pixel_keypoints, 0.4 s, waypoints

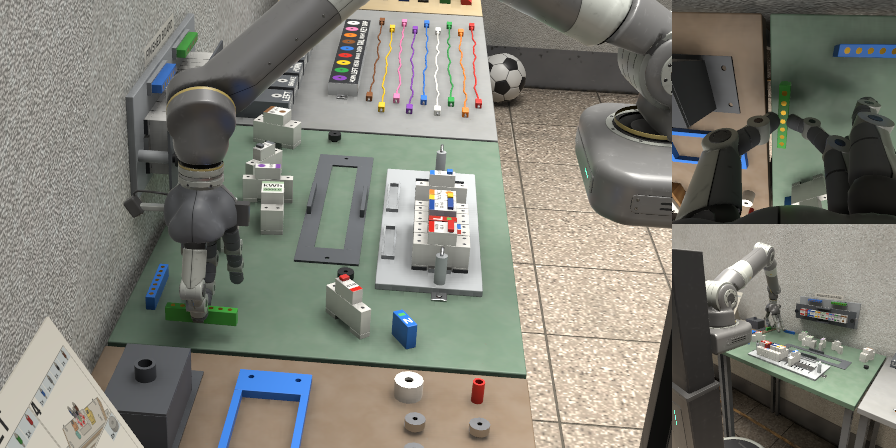R -185 108 1490, -4 93 38, 10 -37 92, 7, tips 0 -18 174, 30 102 174, 0 13 176, -30 102 173. Camera 837, 4 -89 -45

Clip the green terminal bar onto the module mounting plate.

R366494499365618501368608497t500527486i500506495m500460475r500492503
